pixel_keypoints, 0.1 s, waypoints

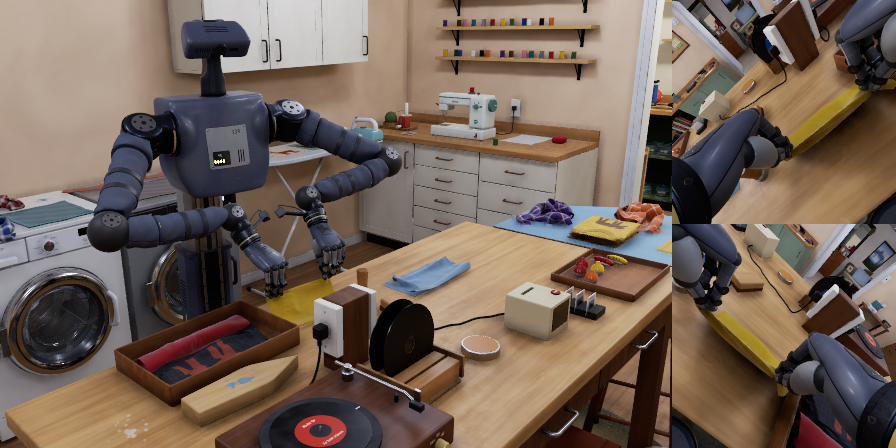R -151 173 1641, 10 95 30, 83 9 -55, 0, tips 14 43 124, 20 52 126, 4 47 124, -13 47 122, -28 49 109. L -31 136 1747, 1 98 22, -56 -18 81, 0, tips 14 -45 125, 20 -53 126, 4 -52 126, -12 -47 121, -28 -48 109. Base. Camera 734, -2 -95 -30

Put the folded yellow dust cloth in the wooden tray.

R440515482443580483449582482t505529486i500480492m501496498r500500500l500500500 L493491484492555485496558485t504472486i499520492m501509495r500499500l500500500 B500500500
